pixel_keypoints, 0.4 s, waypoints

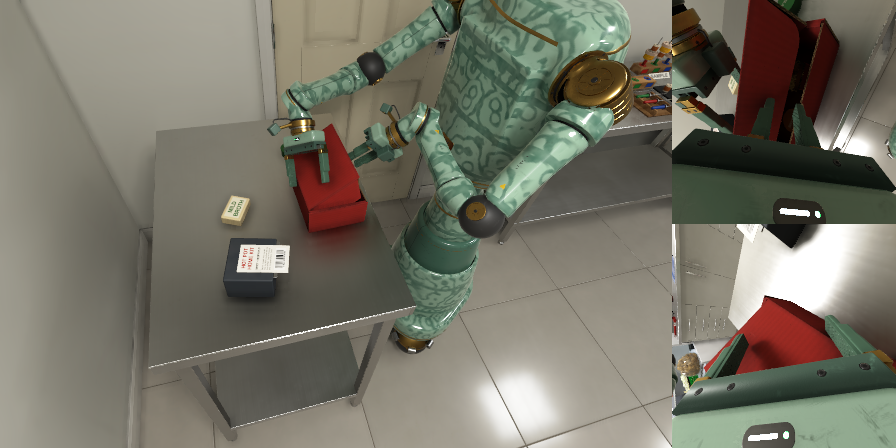R -73 -115 1002, 11 99 10, -76 2 65, 108. L 51 -177 1047, -77 37 52, 63 30 72, 27. Base. Camera 809, 7 -64 -77

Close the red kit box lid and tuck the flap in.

R466373513488438516456444510 L554373505525412511513400507 B500500500
